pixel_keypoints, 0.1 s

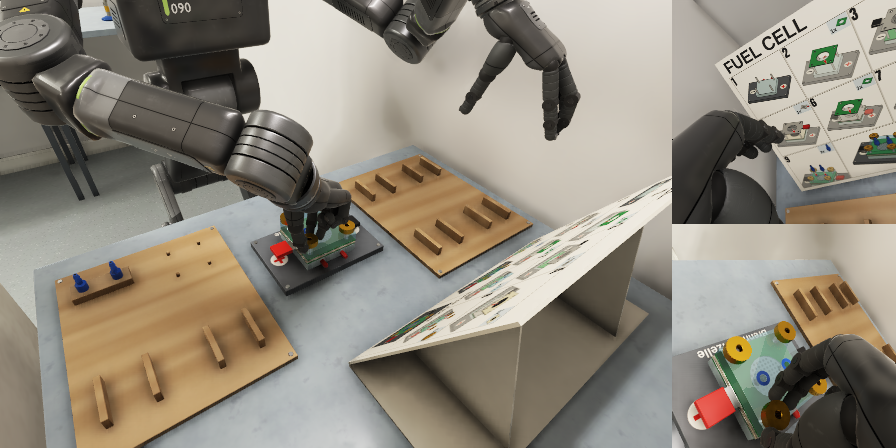R -40 20 573, -3 77 64, 42 -57 70, 22, tips 15 27 124, 24 64 125, 6 64 125, -10 40 66, -21 39 60. L 235 -146 516, -3 77 64, -80 -40 44, 96, tips 15 12 123, 21 -106 124, 4 -106 125, -13 -107 122, -28 -105 102. Base. Camera 446, 3 -77 -64

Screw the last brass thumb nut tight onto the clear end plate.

R472417500466528504480508497t500499500i500501500m500495500r500500500l500500500 Lt500500500i500500500r500501500l500500500 B500500500
